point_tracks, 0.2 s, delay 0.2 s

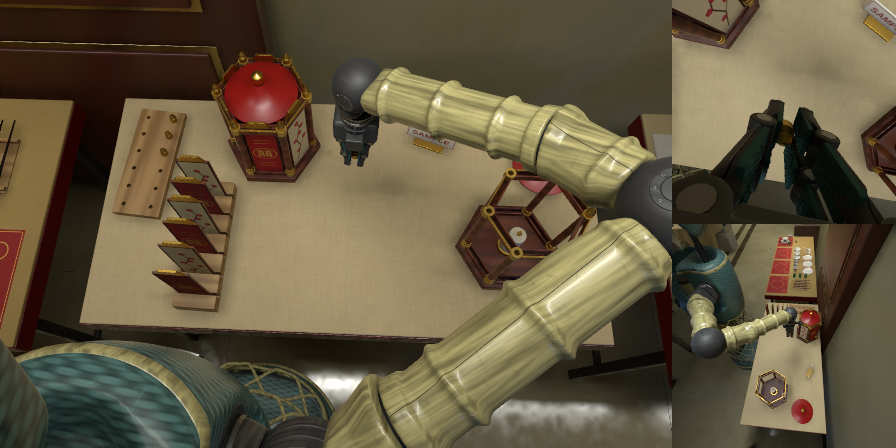R 39 -147 1071, 1 33 94, 99 12 -5, 13. Base. Camera 1252, -1 -34 -94
0: (355.8, 119.5, 0.958)
1: (346.2, 149.2, 1.072)
2: (362.4, 151.0, 1.070)
base: (0.000, 0.000, 0.000)

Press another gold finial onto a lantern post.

0: (420.5, 123.9, 0.953)
1: (407.5, 153.8, 1.067)
2: (417.5, 154.8, 1.066)
